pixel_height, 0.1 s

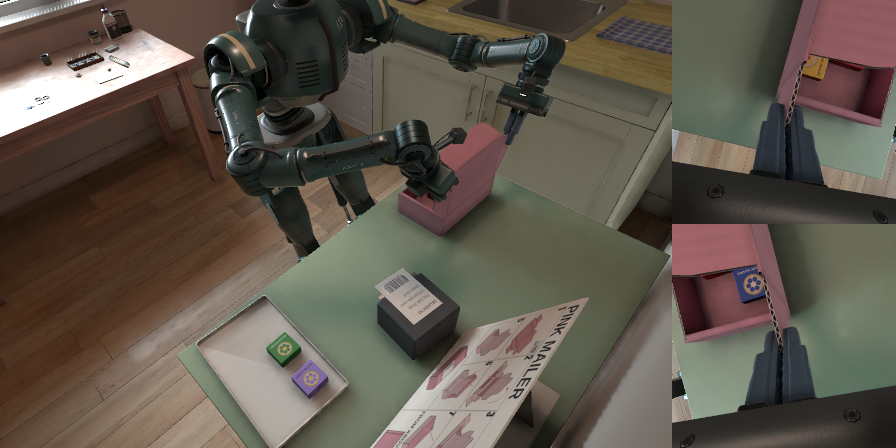R 177 623 688, 35 89 30, 65 0 -76, 2. L 378 623 879, -31 89 -34, -74 0 67, 2. Base. Camera 783, -5 71 70, 100 7 0

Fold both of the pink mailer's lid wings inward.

R435192160497516497498 L504137159497485498498 B500500500
